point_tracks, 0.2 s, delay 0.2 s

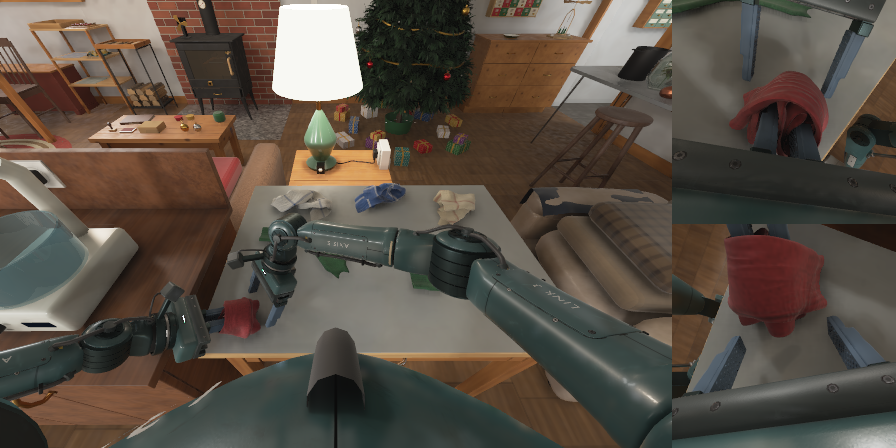R -170 184 567, -38 82 44, -58 -58 57, 90. L -218 200 539, 68 5 73, 58 58 -58, 13. Base. Head 0 45. Camera 1324, 0 -71 -71
0: (275.5, 264.2, 0.515)
1: (271.4, 322.3, 0.535)
2: (251.8, 285.6, 0.599)
10: (171.5, 328.8, 0.451)
11: (238.0, 320.4, 0.530)
12: (232.9, 308.6, 0.548)
base: (0.000, 0.000, 0.000)
head: (-0.001, 0.786)

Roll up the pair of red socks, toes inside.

0: (269.0, 267.3, 0.512)
1: (265.3, 325.9, 0.532)
2: (246.0, 288.2, 0.596)
10: (171.4, 328.9, 0.451)
11: (238.0, 320.4, 0.530)
12: (232.9, 308.6, 0.548)
